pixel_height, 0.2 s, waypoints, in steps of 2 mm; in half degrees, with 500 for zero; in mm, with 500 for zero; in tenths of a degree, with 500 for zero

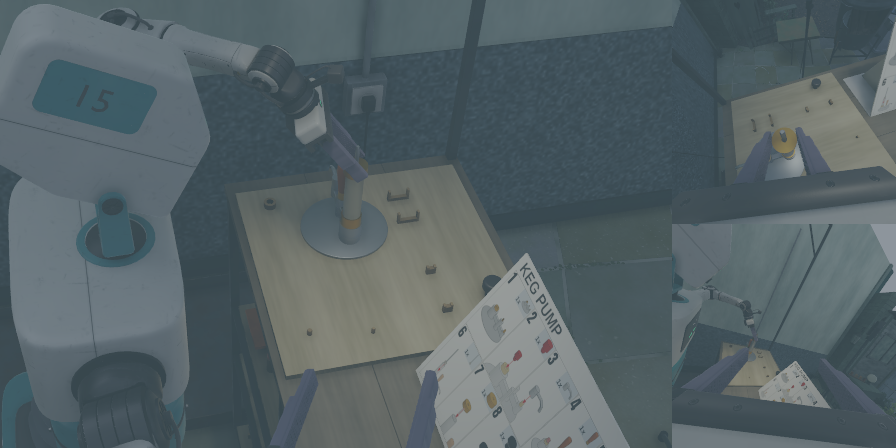R 87 889 657, 26 13 96, 93 -31 -21, 128. L 104 1156 1335, 60 80 5, 8 0 -100, 44. Base. Camera 2212, 4 70 71, 100 -6 0

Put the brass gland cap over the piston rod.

R368384661 L356164527500531501490 B500500500
